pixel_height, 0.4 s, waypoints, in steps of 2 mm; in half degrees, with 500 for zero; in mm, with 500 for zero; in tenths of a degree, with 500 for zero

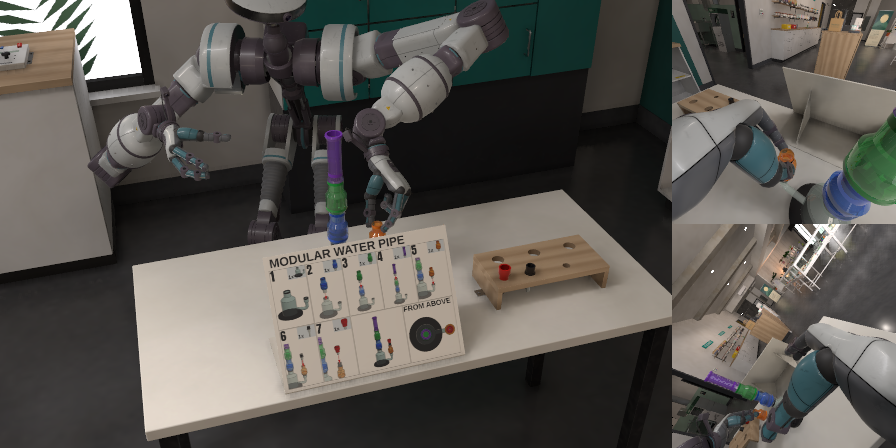R -347 909 1759, 95 11 -28, -29 13 -95, 119, tips 21 -14 152, 30 130 154, 6 130 155. L 70 1042 1611, -32 84 -45, -84 -3 55, 10, tips 22 -36 153, 24 -77 155, 9 -56 78. Base. Camera 1979, -2 54 84, 100 4 0

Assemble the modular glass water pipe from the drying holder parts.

R213152535500500500500t500500500i500500500m500500500 L378227461500500500490t501489498i501510497m500500500 B500500500
